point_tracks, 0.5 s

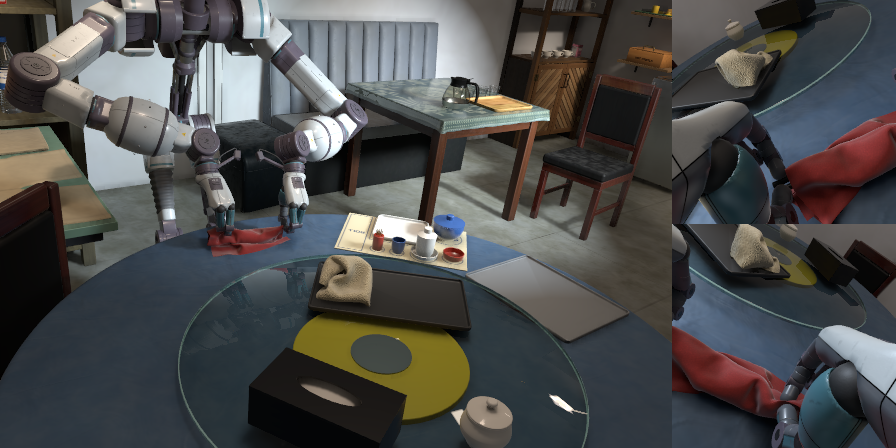R -315 25 1636, -3 90 44, 40 41 -82, 0, tips 24 48 134, 27 68 136, 9 56 79. L -145 18 1705, -22 91 36, -45 -42 79, 0, tips 24 -43 133, 28 -71 134, 9 -55 79. Base. Camera 794, 9 -90 -43
0: (220.8, 192.6, 1.584)
1: (222.3, 230.4, 1.644)
2: (224.0, 233.5, 1.628)
3: (0.024, 0.048, 0.134)
4: (0.027, 0.068, 0.136)
5: (0.009, 0.056, 0.079)
10: (293.5, 191.3, 1.662)
11: (284.2, 227.8, 1.713)
12: (286.8, 230.7, 1.697)
13: (0.024, -0.043, 0.133)
14: (0.028, -0.071, 0.134)
15: (0.009, -0.055, 0.079)
base: (0.000, 0.000, 0.000)

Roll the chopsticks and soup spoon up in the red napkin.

0: (217.0, 189.9, 1.590)
1: (219.8, 227.3, 1.652)
2: (222.0, 230.3, 1.636)
3: (0.025, 0.055, 0.131)
4: (0.028, 0.062, 0.133)
10: (289.2, 186.6, 1.678)
11: (280.1, 222.8, 1.729)
12: (282.7, 225.7, 1.713)
13: (0.025, -0.048, 0.131)
14: (0.028, -0.068, 0.133)
